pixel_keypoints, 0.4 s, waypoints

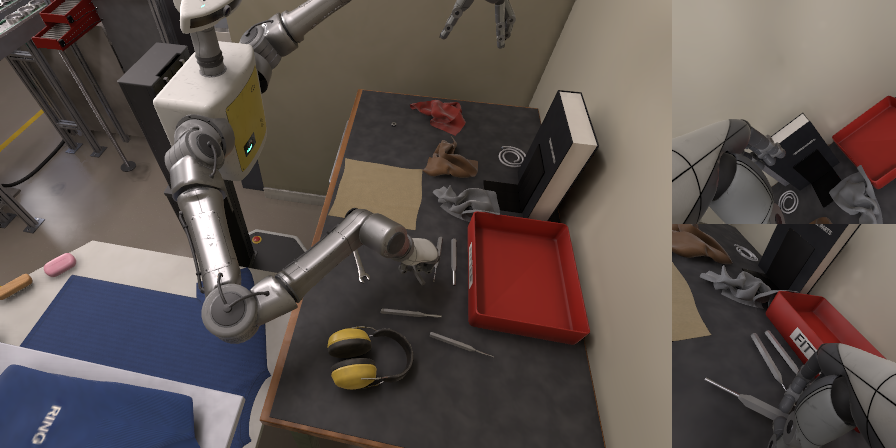R 202 116 1000, 0 62 79, 96 -22 17, 0, tips 18 40 123, 19 61 124, 7 49 68, -11 46 60. L 300 -410 849, 1 62 78, -98 -16 13, 104, tips 9 10 133, 25 -112 135, 6 -113 135, -11 -113 131. Base. Camera 1820, -1 -62 -78

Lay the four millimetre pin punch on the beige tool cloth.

R582503504571546503578545503t500509497i501492497m500500500r500500500 L651136500606217500664225500 B500500500
